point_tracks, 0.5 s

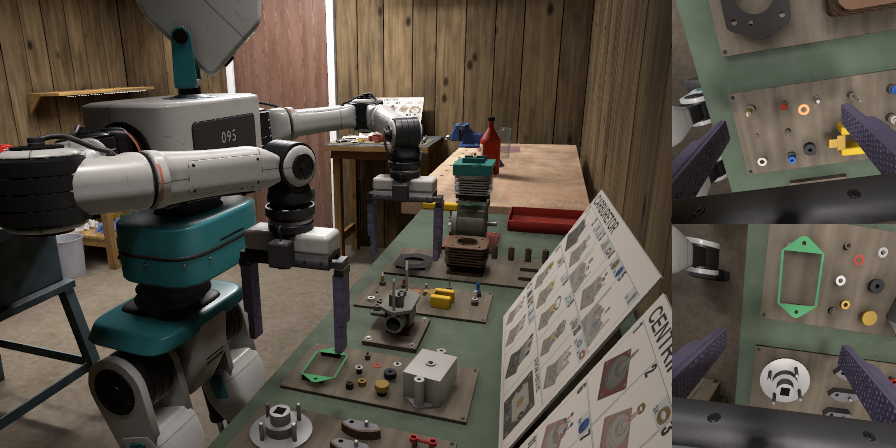R -58 166 810, 3 96 28, 93 8 -36, 128. L 150 60 1192, 3 96 28, 93 7 -36, 128. Base. Camera 480, -3 -96 -28
0: (291.9, 258.7, 0.777)
1: (252.6, 327.3, 0.837)
2: (342.6, 342.1, 0.784)
10: (403.8, 197.1, 1.159)
11: (437.3, 253.6, 1.166)
12: (371.3, 247.4, 1.219)
base: (0.000, 0.000, 0.000)

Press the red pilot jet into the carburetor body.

0: (292.2, 258.7, 0.777)
1: (252.7, 327.2, 0.837)
2: (342.7, 342.3, 0.784)
10: (403.7, 204.8, 1.165)
11: (418.0, 259.0, 1.187)
12: (389.1, 256.2, 1.210)
